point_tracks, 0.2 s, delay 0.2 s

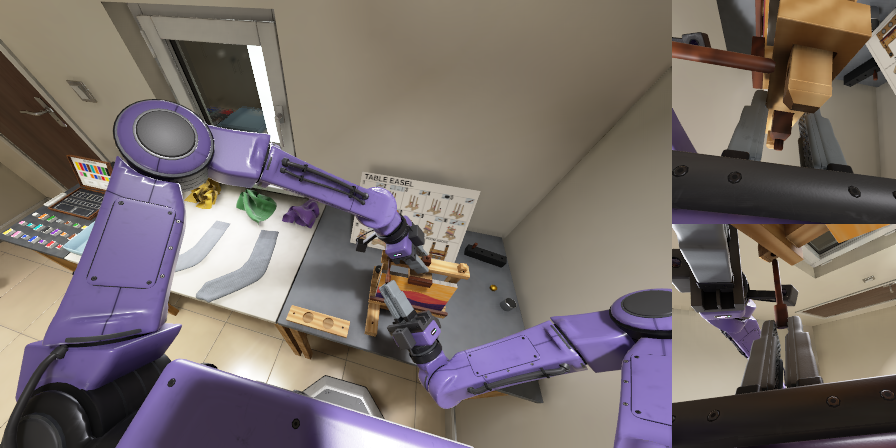R 119 146 505, -49 -85 20, -49 46 75, 10. L 209 92 552, 64 60 49, 22 -75 62, 31. Base. Camera 788, 0 -65 -76
0: (417.8, 338.4, 0.481)
1: (392.4, 286.1, 0.494)
2: (383.5, 289.3, 0.517)
10: (395.2, 232.5, 0.494)
11: (419.6, 251.8, 0.568)
12: (419.9, 269.6, 0.537)
base: (0.000, 0.000, 0.000)

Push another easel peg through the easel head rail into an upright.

0: (418.3, 331.9, 0.491)
1: (391.8, 281.3, 0.508)
2: (386.0, 283.6, 0.523)
10: (395.2, 235.4, 0.502)
11: (418.4, 259.8, 0.568)
12: (418.5, 266.6, 0.556)
